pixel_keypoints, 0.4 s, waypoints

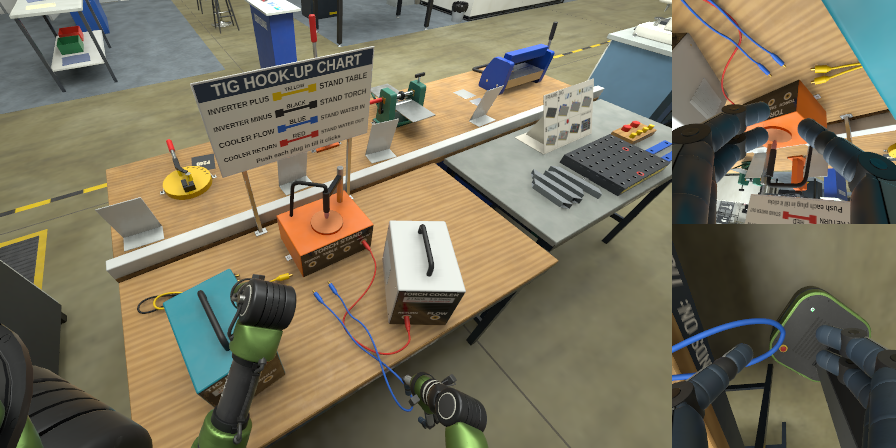R 218 487 835, 0 67 74, 48 65 -59, 52, tips 0 -35 145, 12 34 146, -12 34 146. L -142 167 730, 17 20 96, -97 -11 20, 23, tips 0 20 145, 12 -20 147, -12 -20 146. Base. Camera 978, 0 -67 -74

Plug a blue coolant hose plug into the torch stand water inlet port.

R595739438576740443592777447t500501500i500499500m500499500 L418605500430601501449605499t500500500i500500500m500500500 B500500500
